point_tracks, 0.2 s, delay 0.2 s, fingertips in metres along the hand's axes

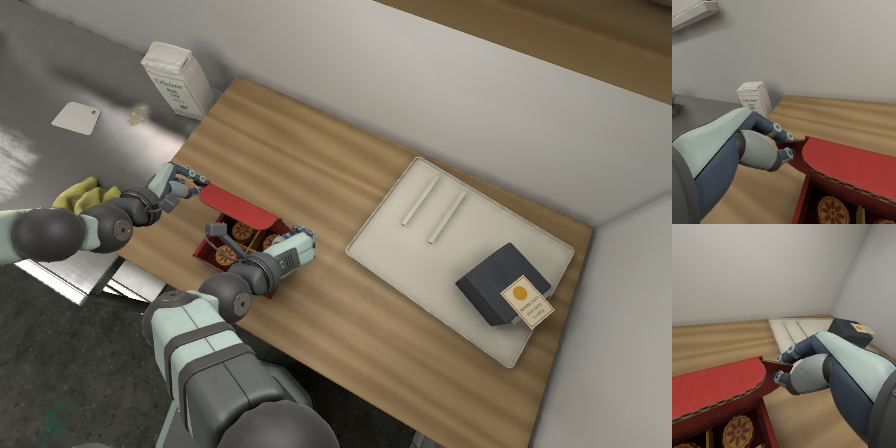R -76 16 629, -11 -28 95, 97 -23 5, 0, tips 10 35 103, 19 42 105, 7 49 106, -8 34 49. L -254 -74 661, 57 6 82, 35 89 -31, 0, tips 8 -35 103, 19 -41 105, 6 -49 106, -8 -34 50. Base. Camera 1522, -2 -35 -94
0: (292.6, 256.5, 0.515)
1: (287.5, 233.4, 0.629)
2: (298.3, 230.8, 0.630)
3 thumb: (0.010, 0.035, 0.103)
4 index: (0.019, 0.042, 0.105)
5 middle: (0.007, 0.049, 0.106)
6 ring: (-0.008, 0.034, 0.049)
10: (136.6, 173.0, 0.563)
11: (203.2, 188.9, 0.658)
12: (200.8, 180.0, 0.664)
13 thumb: (0.008, -0.035, 0.103)
14 index: (0.019, -0.041, 0.105)
15 middle: (0.006, -0.049, 0.106)
16 ring: (-0.008, -0.034, 0.050)
base: (0.000, 0.000, 0.000)

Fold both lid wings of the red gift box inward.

0: (283.1, 281.3, 0.538)
1: (274.4, 234.7, 0.632)
2: (285.2, 232.4, 0.633)
3 thumb: (0.017, 0.047, 0.098)
4 index: (0.017, 0.035, 0.101)
5 middle: (0.004, 0.035, 0.099)
6 ring: (-0.008, 0.035, 0.047)
10: (134.0, 199.4, 0.584)
11: (207.8, 198.7, 0.652)
12: (205.2, 189.7, 0.658)
13 thumb: (0.018, -0.048, 0.098)
14 index: (0.016, -0.031, 0.100)
15 middle: (0.004, -0.037, 0.100)
16 ring: (-0.008, -0.035, 0.048)
